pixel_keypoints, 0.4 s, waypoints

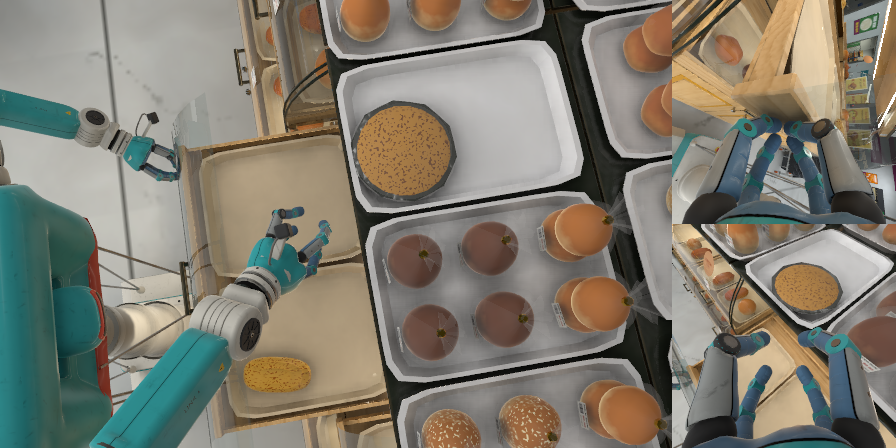R -44 9 829, 42 -55 72, 42 82 39, 44, tips 0 -29 123, 29 0 123, 0 29 123, -28 0 123. L -384 -128 1332, 82 43 38, 55 -44 -71, 9, tips 0 9 121, 12 0 123, 0 -13 123, -13 0 123. Camera 1310, 1 -18 -98

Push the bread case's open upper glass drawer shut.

R430581501462483502479530500t500500500i500500500m500499500r500500500 L333376502382406500376418505t500510504i502500501m500500500r500500500
